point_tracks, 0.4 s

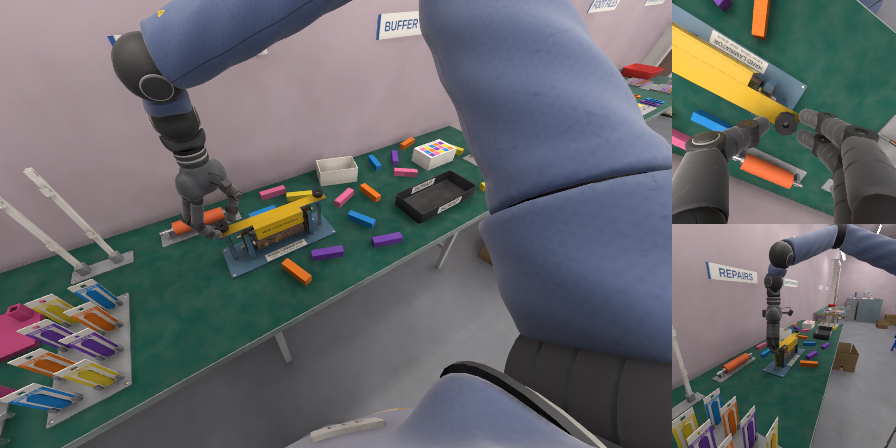R -294 -4 644, -1 71 71, -53 59 -60, 37, tips 0 -30 177, 15 29 178, -15 29 178. Base. Camera 1371, 0 -71 -71
0: (203.2, 182.8, 0.559)
1: (228.7, 215.0, 0.661)
2: (210.9, 228.1, 0.627)
3: (0.000, -0.030, 0.177)
4: (0.015, 0.029, 0.178)
5: (-0.015, 0.029, 0.178)
base: (0.000, 0.000, 0.000)

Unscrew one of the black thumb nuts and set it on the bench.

0: (203.1, 183.6, 0.557)
1: (231.8, 220.1, 0.648)
2: (208.5, 223.9, 0.637)
3: (0.000, -0.029, 0.176)
